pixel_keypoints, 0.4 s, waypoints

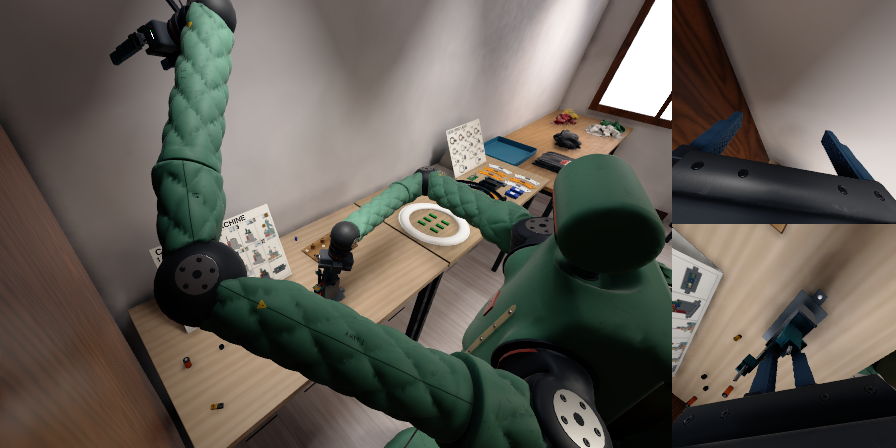R -26 191 1112, -26 75 61, 96 14 24, 20. L -416 -352 691, -88 18 44, 36 -33 87, 110. Base. Camera 950, 6 -80 -60

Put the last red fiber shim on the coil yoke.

R501544493488579495496580493 L345220500 B500500500
